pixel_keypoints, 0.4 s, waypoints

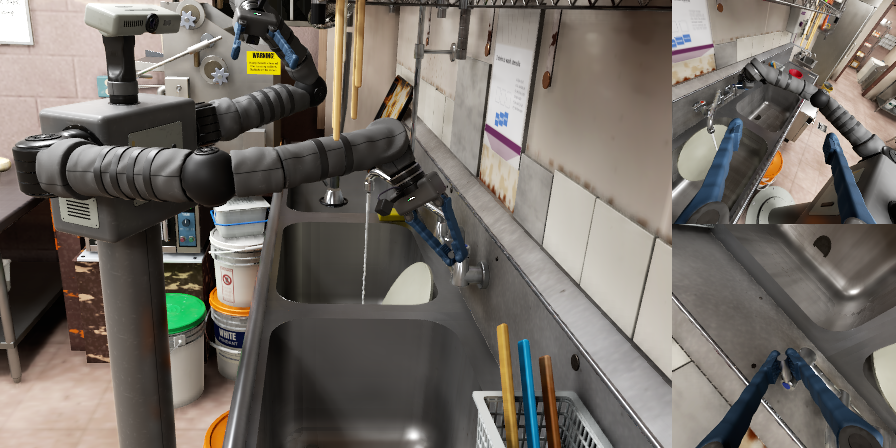R 228 61 1145, 53 85 6, -64 35 68, 6. L -160 -381 1367, 25 75 -61, -90 -4 -43, 124. Camera 1524, 3 -94 -34

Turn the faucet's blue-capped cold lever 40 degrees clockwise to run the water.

R585464505620542503612546499 L420206500
